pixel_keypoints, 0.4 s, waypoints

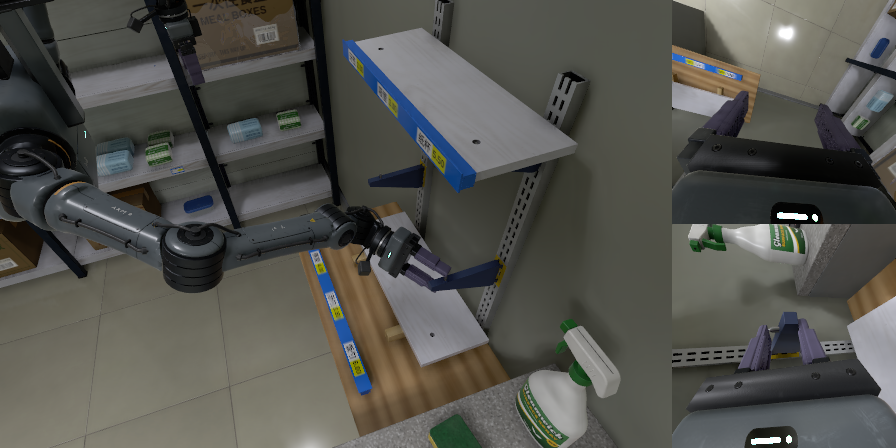R 213 111 812, 80 52 -29, -26 74 62, 39. L -353 -379 970, 8 69 72, -44 -63 65, 94. Base. Camera 954, -8 -69 -72

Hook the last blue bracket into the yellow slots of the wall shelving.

R556531502607572518602582489 L339194500 B500500500
